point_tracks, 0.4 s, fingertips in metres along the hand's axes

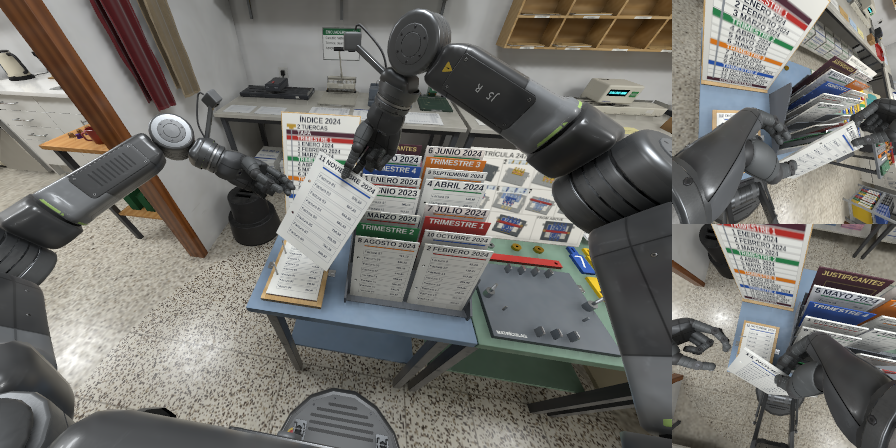R 23 -102 449, -54 82 19, 25 -6 97, 0, tips 15 39 124, 23 54 125, 7 53 125, -10 43 56, -22 41 51. L -118 -79 496, 81 57 -15, -27 12 -96, 33, tips 15 -23 124, 24 -71 126, 7 -71 125, -10 -40 66, -21 -40 59. Base. Head 8 45. Camera 600, 0 -70 -71
0: (381.4, 117.6, 0.426)
1: (345.3, 171.1, 0.439)
2: (347.3, 172.7, 0.459)
3 thumb: (0.015, 0.039, 0.124)
4 index: (0.023, 0.054, 0.125)
5 middle: (0.007, 0.053, 0.125)
6 ring: (-0.010, 0.043, 0.056)
7 little: (-0.022, 0.041, 0.051)
10: (241.5, 159.2, 0.515)
11: (275.7, 187.0, 0.471)
12: (287.4, 187.8, 0.521)
13 thumb: (0.015, -0.023, 0.124)
14 index: (0.024, -0.071, 0.126)
15 middle: (0.007, -0.071, 0.125)
16 ring: (-0.010, -0.040, 0.066)
17 little: (-0.021, -0.040, 0.059)
base: (0.000, 0.000, 0.000)
head: (0.141, 0.786)

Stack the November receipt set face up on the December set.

0: (381.3, 117.3, 0.425)
1: (345.2, 170.8, 0.439)
2: (347.2, 172.4, 0.458)
3 thumb: (0.016, 0.060, 0.116)
4 index: (0.021, 0.044, 0.121)
5 middle: (0.006, 0.046, 0.122)
6 ring: (-0.010, 0.043, 0.055)
7 little: (-0.021, 0.041, 0.051)
10: (242.7, 156.9, 0.511)
11: (276.4, 185.2, 0.466)
12: (288.8, 185.8, 0.516)
13 thumb: (0.015, -0.024, 0.125)
14 index: (0.023, -0.071, 0.126)
17 little: (-0.021, -0.040, 0.060)
